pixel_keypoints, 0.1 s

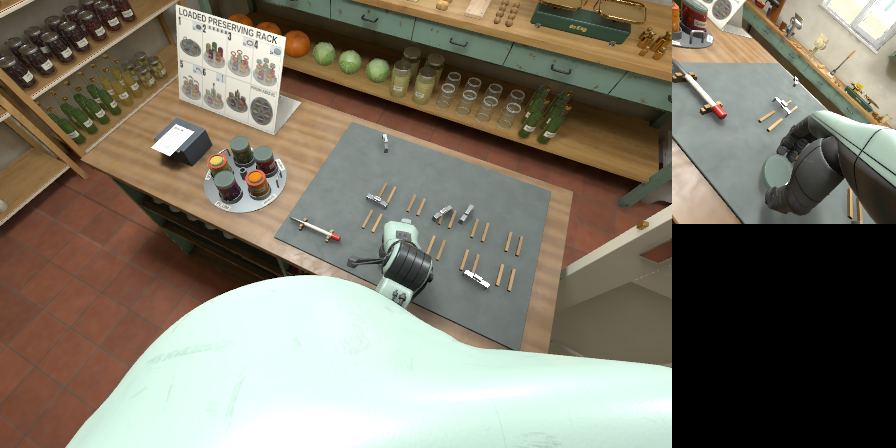R 134 81 813, 0 50 87, 22 -85 49, 51, tips 19 17 149, 31 87 150, 8 88 150, -13 50 69. Head -17 60. Camera 796, 0 -50 -87

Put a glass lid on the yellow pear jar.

R545497493537546498540517490t501513499i499493499m500495499r500501498
